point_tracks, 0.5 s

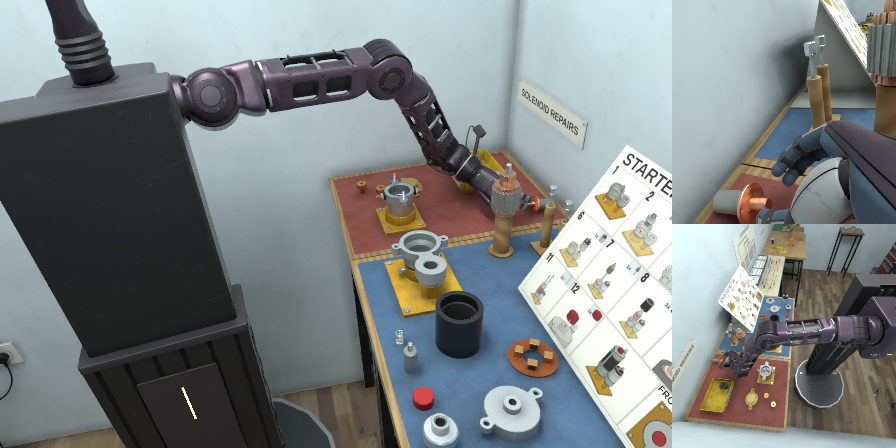R 401 -58 1083, 83 36 43, 19 53 -82, 28, tips 13 19 104, 20 59 105, 5 60 105, -8 33 56, -17 33 50. Base. Camera 645, -11 -82 -56
0: (481.0, 174.1, 1.032)
1: (514.5, 191.0, 1.103)
2: (525.6, 201.9, 1.063)
3: (0.013, 0.019, 0.104)
4: (0.020, 0.059, 0.105)
5: (0.005, 0.060, 0.105)
6: (-0.008, 0.033, 0.056)
7: (-0.017, 0.033, 0.050)
base: (0.000, 0.000, 0.000)

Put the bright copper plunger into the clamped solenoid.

0: (486.5, 176.0, 1.039)
1: (520.5, 193.8, 1.106)
2: (529.5, 202.6, 1.074)
3: (0.013, 0.024, 0.104)
4: (0.020, 0.055, 0.105)
5: (0.005, 0.055, 0.105)
6: (-0.008, 0.034, 0.055)
7: (-0.018, 0.033, 0.049)
